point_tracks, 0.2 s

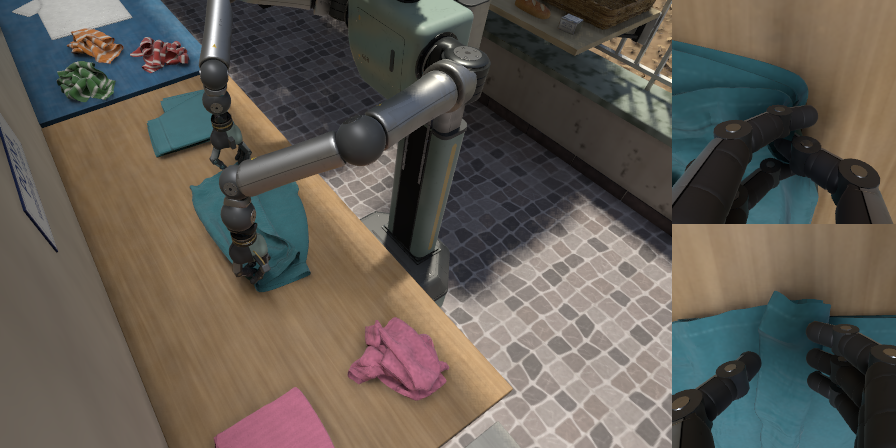R -323 -189 1459, 1 64 77, 83 -43 34, 36, tips 0 -28 145, 23 26 146, 0 26 146, -23 26 146. L -215 127 1224, 1 64 77, -84 43 -34, 0, tips 0 1 140, 23 14 139, 0 -15 148, -23 10 141. Base. Camera 1898, -1 -64 -77
0: (224.0, 132.0, 1.367)
1: (223.3, 165.8, 1.449)
2: (239.6, 158.9, 1.469)
3: (0.000, -0.028, 0.145)
4: (0.023, 0.026, 0.146)
5: (0.000, 0.026, 0.146)
6: (-0.023, 0.026, 0.146)
10: (245.6, 243.7, 1.131)
11: (249.4, 273.2, 1.220)
12: (256.3, 269.6, 1.227)
13: (0.000, 0.001, 0.140)
14: (0.023, 0.014, 0.139)
15: (0.000, -0.015, 0.148)
16: (-0.023, 0.010, 0.141)
base: (0.000, 0.000, 0.000)

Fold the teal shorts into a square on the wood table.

0: (224.0, 134.2, 1.372)
1: (223.4, 167.8, 1.454)
2: (239.6, 160.9, 1.474)
13: (0.000, -0.018, 0.126)
15: (0.000, 0.008, 0.138)
16: (-0.023, 0.014, 0.138)
